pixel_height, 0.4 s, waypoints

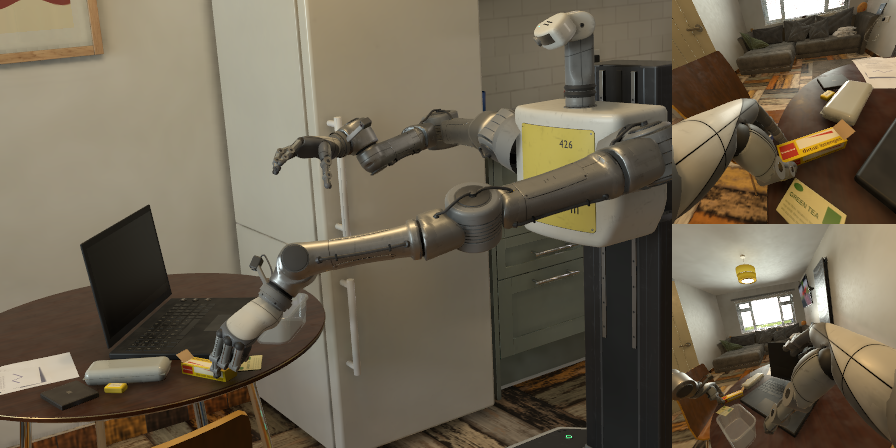R -103 384 2073, -20 53 -82, -90 -44 -6, 104, tips 9 -10 133, 25 112 135, 7 113 135, -11 113 131. L -256 646 1574, -37 90 22, 56 3 83, 16, tips 15 -27 134, 16 -72 135, 7 -47 76, -11 -44 68. Camera 670, -2 24 97, 100 8 0

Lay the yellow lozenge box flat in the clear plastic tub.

R304172286500500500500 L225336079499504501485t501487497i501512497m500500495r500499495
